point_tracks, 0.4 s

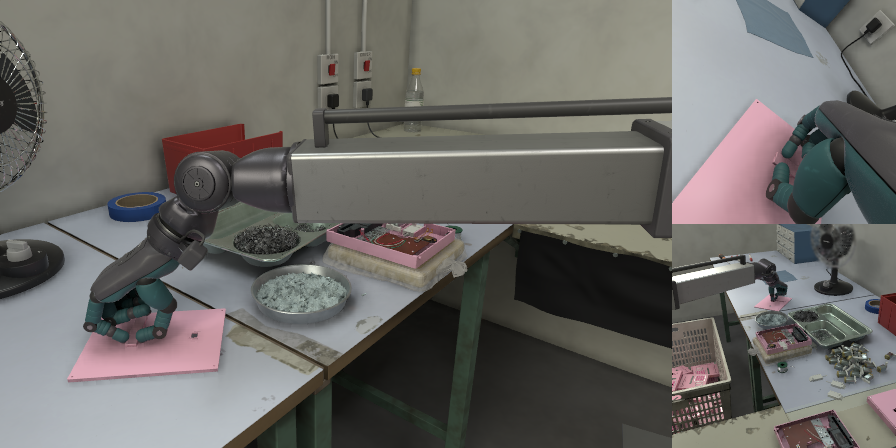R -249 147 635, 0 93 38, -99 4 -10, 0, tips 18 36 104, 20 58 104, 7 32 75, -8 29 68, -17 31 59. Camera 1097, 1 -93 -37
0: (118.0, 253.8, 0.590)
1: (141.6, 341.0, 0.636)
2: (124.8, 342.1, 0.634)
3: (0.018, 0.036, 0.104)
4: (0.020, 0.058, 0.104)
5: (0.007, 0.032, 0.075)
6: (-0.008, 0.029, 0.068)
7: (-0.017, 0.031, 0.059)

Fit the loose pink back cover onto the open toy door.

0: (117.4, 251.4, 0.588)
1: (141.1, 339.0, 0.635)
2: (124.4, 340.0, 0.633)
3: (0.018, 0.040, 0.101)
4: (0.020, 0.052, 0.100)
5: (0.007, 0.032, 0.071)
6: (-0.008, 0.028, 0.064)
7: (-0.016, 0.031, 0.058)
